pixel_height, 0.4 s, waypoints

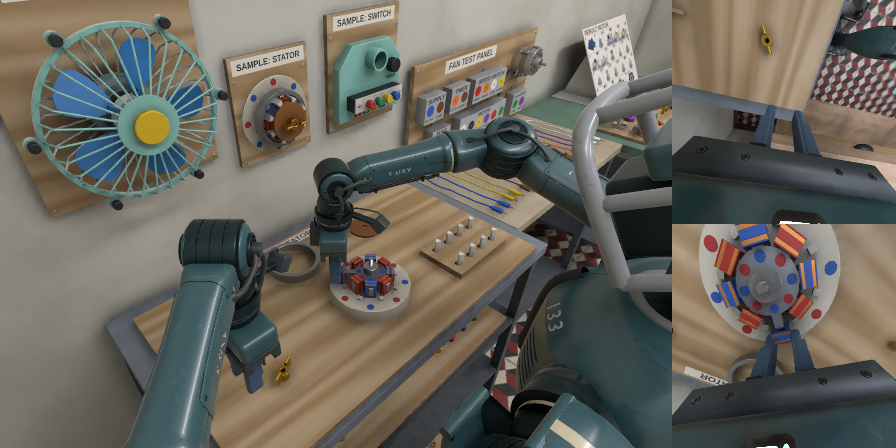R -8 578 629, 0 100 0, -5 0 -100, 21. L -122 484 336, 0 100 0, 68 0 -74, 24. Base. Camera 642, -1 59 81, 100 1 0

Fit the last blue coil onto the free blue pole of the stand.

R340271065500500500479 B500500500
